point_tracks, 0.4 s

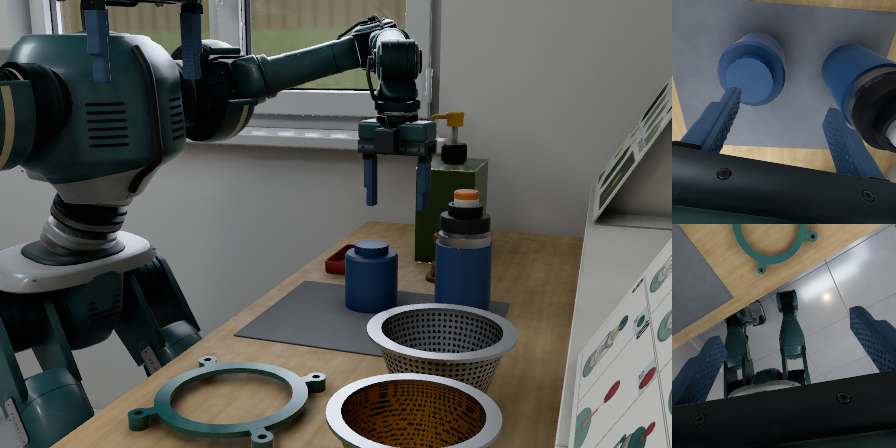R -206 -170 805, 1 97 23, -61 19 -77, 110. L 93 -37 1121, 1 97 23, 87 10 -48, 74. Base. Camera 399, -1 -97 -23
0: (141.4, -45.7, 0.777)
1: (193.4, 67.8, 0.855)
2: (98.2, 70.9, 0.755)
10: (396.1, 120.6, 1.093)
11: (424.0, 201.7, 1.098)
12: (368.4, 196.4, 1.143)
base: (0.000, 0.000, 0.000)

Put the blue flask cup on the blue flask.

0: (141.5, -45.6, 0.777)
1: (193.5, 67.9, 0.855)
2: (98.4, 70.9, 0.755)
10: (373.8, 142.0, 1.115)
11: (403.4, 217.5, 1.146)
12: (344.0, 219.2, 1.139)
